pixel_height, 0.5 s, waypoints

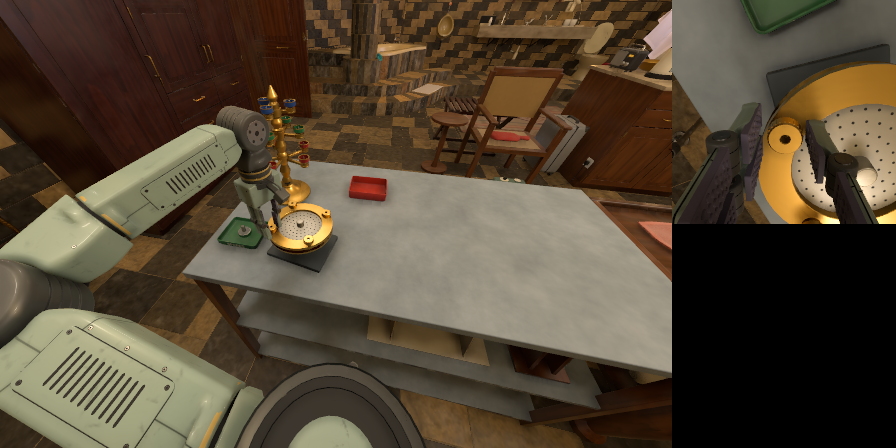R -169 404 414, 0 100 0, 59 0 81, 33. Base. Head -3 44. Camera 524, 0 69 72, 100 0 0

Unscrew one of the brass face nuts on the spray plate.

R269224121499547500467 B500500500 E500500
